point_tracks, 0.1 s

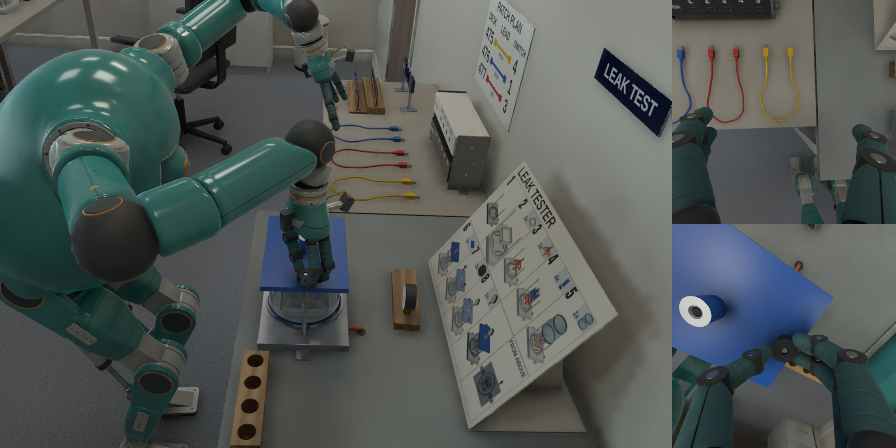R -51 79 928, -6 82 57, 58 50 -65, 20, tips 0 -20 145, 12 17 146, -12 17 146. L 5 -270 1335, 34 78 52, -6 57 -82, 126, tips 0 84 140, 12 -83 142, -12 -82 141. Base. Camera 775, 6 -81 -58
0: (306.5, 210.5, 0.860)
1: (297.9, 264.1, 0.941)
2: (310.8, 277.2, 0.915)
3: (0.000, -0.020, 0.145)
4: (0.012, 0.017, 0.146)
5: (-0.012, 0.017, 0.146)
10: (319.4, 63.3, 1.272)
11: (335.4, 123.1, 1.275)
12: (338.7, 98.1, 1.394)
13: (0.000, 0.084, 0.140)
14: (0.012, -0.083, 0.142)
15: (-0.012, -0.082, 0.141)
base: (0.000, 0.000, 0.000)

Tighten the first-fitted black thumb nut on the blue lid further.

0: (306.9, 210.6, 0.860)
1: (304.2, 266.0, 0.938)
2: (305.7, 275.3, 0.919)
3: (0.000, 0.017, 0.122)
4: (0.012, -0.012, 0.131)
5: (-0.012, -0.011, 0.132)
10: (319.4, 63.2, 1.271)
11: (335.5, 123.1, 1.275)
12: (338.7, 98.1, 1.394)
14: (0.012, -0.083, 0.141)
